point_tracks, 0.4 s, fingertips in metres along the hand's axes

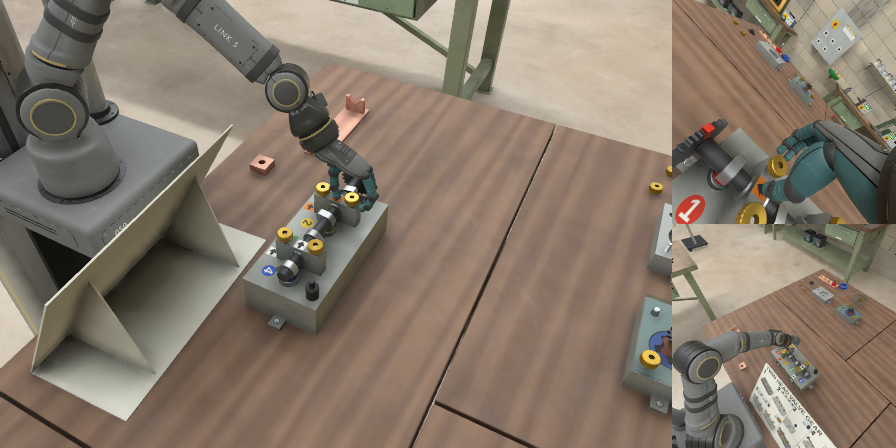R 27 -45 985, 0 71 70, 88 33 -33, 38, tips 11 13 105, 18 64 106, 3 64 106. Base. Camera 1635, 0 -71 -70
0: (352.6, 138.8, 0.900)
1: (335.5, 191.1, 0.994)
2: (366.3, 202.0, 0.975)
3 thumb: (0.011, 0.013, 0.105)
4 index: (0.018, 0.064, 0.106)
5 middle: (0.003, 0.064, 0.106)
base: (0.000, 0.000, 0.000)

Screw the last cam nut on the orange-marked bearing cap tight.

0: (352.6, 138.7, 0.899)
1: (337.2, 191.8, 0.992)
2: (364.3, 201.4, 0.975)
3 thumb: (0.013, 0.018, 0.103)
4 index: (0.018, 0.060, 0.105)
5 middle: (0.003, 0.062, 0.105)
base: (0.000, 0.000, -0.001)
